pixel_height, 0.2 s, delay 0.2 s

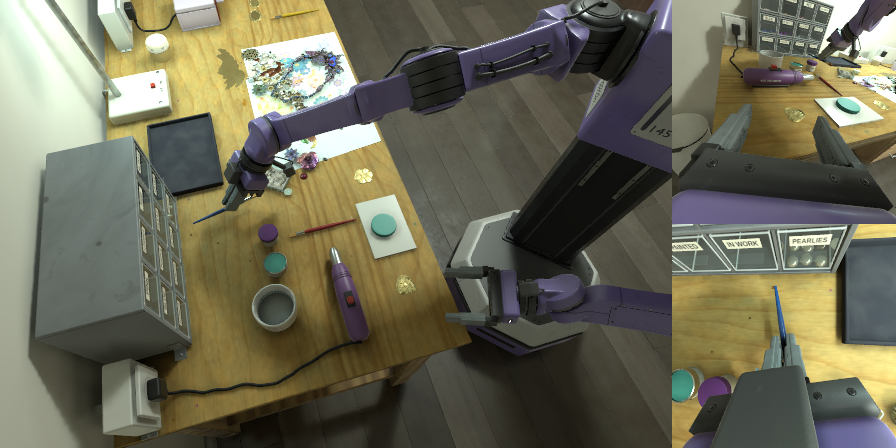R -251 814 498, -53 80 -29, -47 1 88, 8. L 224 807 275, -97 21 11, 12 0 99, 84. Camera 858, -1 88 48, 100 1 0

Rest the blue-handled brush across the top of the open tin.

R252223075500500500492 L450294051
